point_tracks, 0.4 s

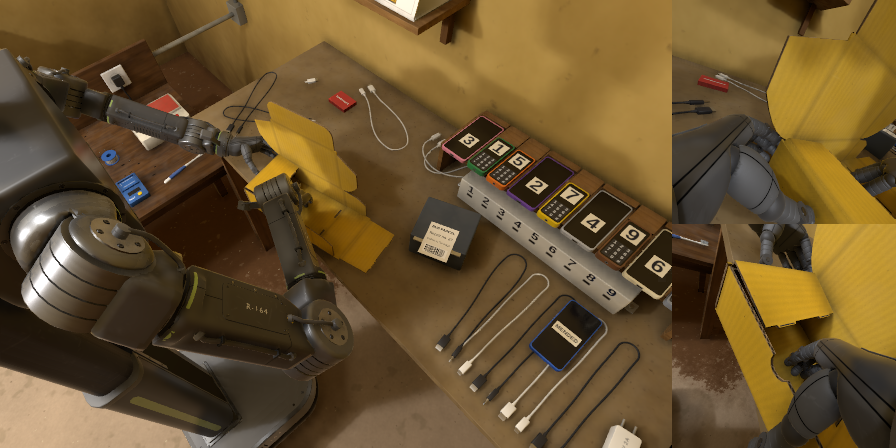R -104 -12 968, 3 66 75, 16 -75 65, 81, tips 14 -6 103, 18 89 104, 3 84 104, -11 90 102, -23 88 86. L -162 -147 1022, 65 76 -6, -73 61 -30, 63, tips 11 -1 104, 17 -77 105, 3 -77 106, -10 -77 102, -23 -77 91. Base. Camera 1668, -9 -54 -84
0: (285.3, 180.8, 0.878)
1: (286.5, 234.0, 0.936)
2: (296.1, 202.8, 1.001)
3: (0.014, -0.006, 0.103)
4: (0.018, 0.089, 0.104)
5: (0.003, 0.084, 0.104)
6: (-0.011, 0.090, 0.102)
7: (-0.023, 0.088, 0.086)
10: (239.8, 128.9, 1.029)
11: (257.2, 173.9, 1.009)
12: (283.1, 155.1, 1.034)
13: (0.011, -0.001, 0.104)
14: (0.017, -0.077, 0.105)
15: (0.003, -0.077, 0.106)
16: (-0.010, -0.077, 0.102)
17: (-0.023, -0.077, 0.091)
base: (0.000, 0.000, 0.000)

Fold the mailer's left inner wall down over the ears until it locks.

0: (288.1, 184.4, 0.894)
1: (287.6, 237.9, 0.945)
2: (297.4, 208.4, 1.015)
3: (0.013, -0.006, 0.103)
5: (0.002, 0.105, 0.102)
10: (234.3, 133.6, 1.024)
11: (261.2, 173.5, 1.009)
12: (279.4, 155.9, 1.036)
13: (0.013, -0.011, 0.105)
14: (0.017, -0.072, 0.106)
15: (0.003, -0.075, 0.105)
16: (-0.010, -0.072, 0.102)
17: (-0.023, -0.074, 0.092)
